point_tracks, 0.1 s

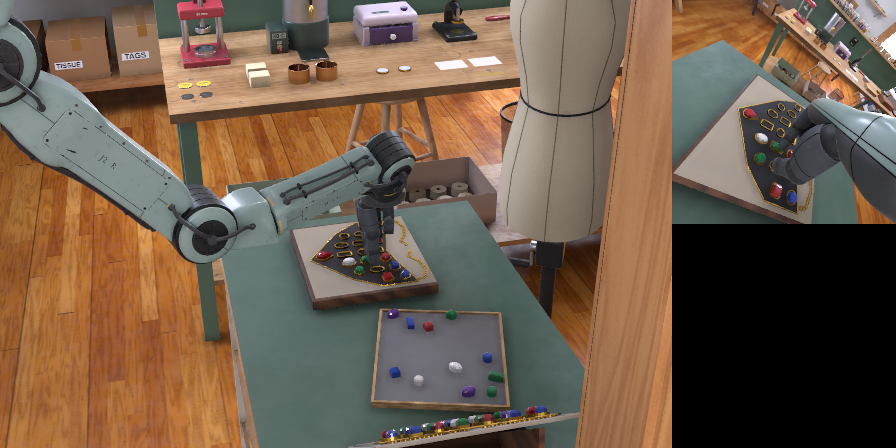R 66 51 1790, 5 91 41, -11 -40 91, 6, tips 20 39 148, 21 75 149, 8 52 89, -13 48 79. Camera 993, -3 -87 -49
0: (368.1, 190.9, 1.741)
1: (371.1, 253.2, 1.778)
2: (369.2, 247.3, 1.802)
3: (0.020, 0.039, 0.148)
4: (0.021, 0.075, 0.149)
5: (0.008, 0.052, 0.089)
6: (-0.013, 0.048, 0.079)

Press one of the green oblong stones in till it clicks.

0: (369.2, 185.8, 1.726)
1: (372.0, 248.2, 1.766)
2: (370.5, 243.7, 1.784)
3: (0.022, 0.062, 0.140)
4: (0.025, 0.053, 0.141)
5: (0.008, 0.052, 0.086)
6: (-0.013, 0.048, 0.076)
